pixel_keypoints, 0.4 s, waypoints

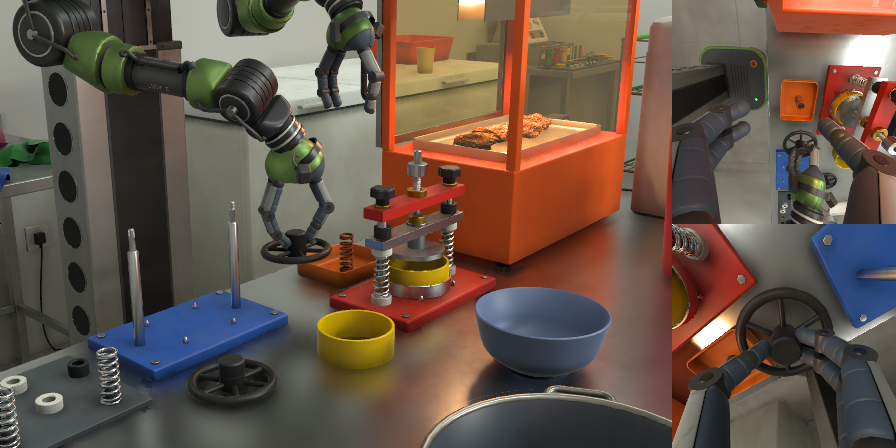R -61 17 1281, 1 96 29, -95 10 -30, 23, tips 0 -21 145, 12 20 146, -12 19 147. L 24 -209 1406, 0 96 29, 71 20 -68, 69, tips 0 44 146, 12 -42 147, -12 -42 147. Base. Camera 488, 0 -96 -29

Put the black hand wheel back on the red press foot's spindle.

R489303479498419478481422481t500515494i500487496m500485495 L513208500533320499494312501t500500500i500500500m500499500 B500500500
